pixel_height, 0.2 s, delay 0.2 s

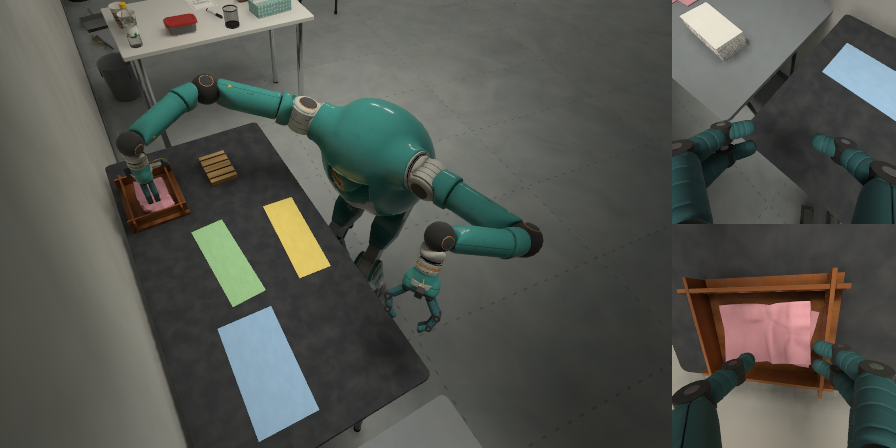R -579 1035 952, -11 98 16, 51 19 -84, 64, tips 0 -41 146, 12 40 146, -12 40 146. L 213 948 453, -25 82 -52, -90 0 43, 56, tips 0 37 134, 12 -36 136, -12 -36 136. Base. Camera 1136, 3 78 62, 100 -4 0

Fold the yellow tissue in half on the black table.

R148188106497442492502t500500500i500501500m500501500 L405321189t500501500i500500499m500500500
